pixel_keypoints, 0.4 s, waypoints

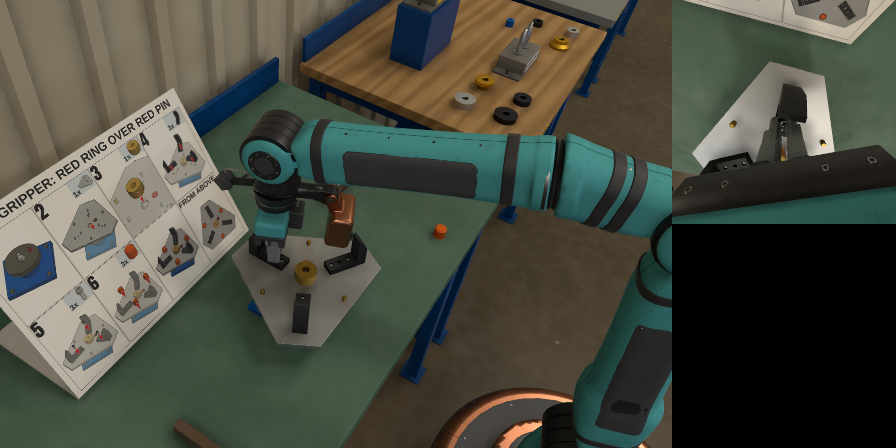R -103 46 974, -9 69 72, 9 -71 70, 9. Base. Camera 832, 8 -69 -72

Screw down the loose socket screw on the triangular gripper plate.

R438463499436555492440525504 B500500500
